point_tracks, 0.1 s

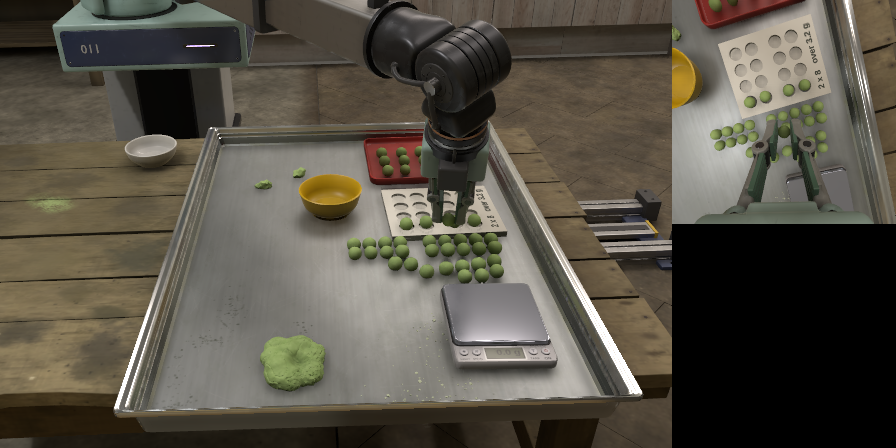R 143 -18 826, 8 60 80, 98 9 -17, 15. Camera 494, -2 -85 -53
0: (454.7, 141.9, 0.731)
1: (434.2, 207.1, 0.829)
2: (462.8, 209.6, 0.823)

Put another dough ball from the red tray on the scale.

0: (489.1, 172.9, 0.668)
1: (457.5, 240.9, 0.765)
2: (487.1, 241.2, 0.763)
